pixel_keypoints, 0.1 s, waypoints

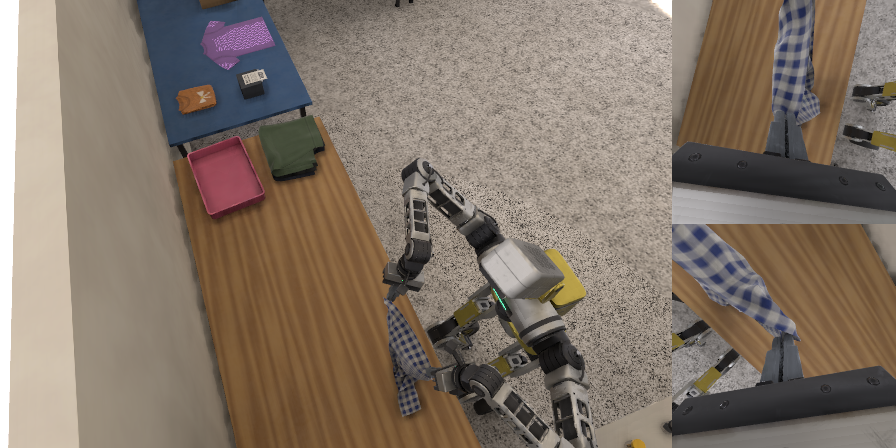R 168 220 1358, -27 69 67, -96 -26 -12, 2. L 264 408 1238, -42 19 89, 88 -13 45, 2. Base. Camera 2393, -5 -52 -85

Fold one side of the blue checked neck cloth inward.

R574551481559594474555593474 L634715471604708471600710474 B500500501
